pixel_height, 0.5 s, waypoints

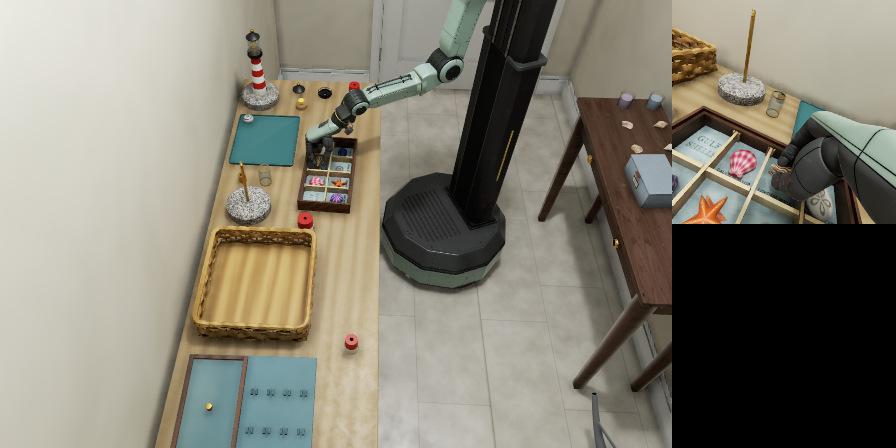R -68 1471 1448, -3 97 -25, -99 0 13, 3, tips 19 40 149, 21 72 151, 8 52 83, -13 49 74. Base. Camera 1522, 0 79 62, 100 0 0

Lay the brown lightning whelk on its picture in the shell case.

R318163035500500500497t501506499i501494498m500500500r500499501 B500500500
